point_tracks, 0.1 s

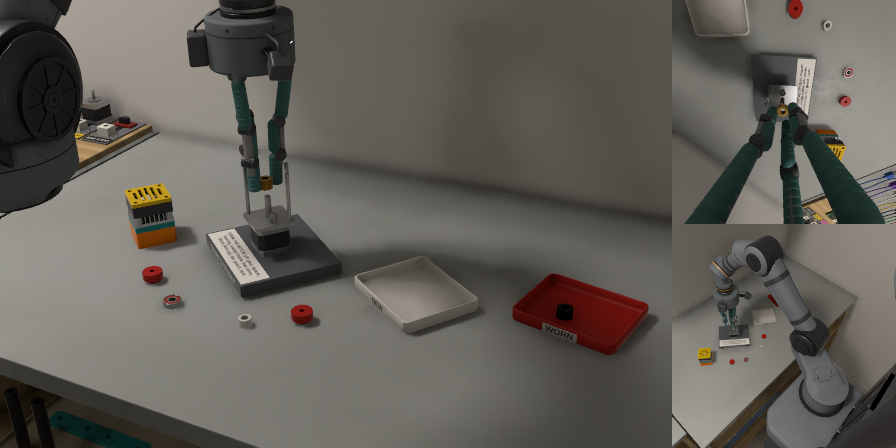R -92 -60 1045, 3 89 45, -37 43 -83, 20. Base. Camera 535, -3 -89 -46
0: (252.7, 79.2, 0.991)
1: (267.1, 167.7, 1.062)
2: (252.6, 180.3, 1.028)
base: (0.000, 0.000, 0.000)

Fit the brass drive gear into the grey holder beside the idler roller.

0: (252.8, 80.9, 0.992)
1: (265.6, 170.6, 1.059)
2: (254.5, 180.3, 1.033)
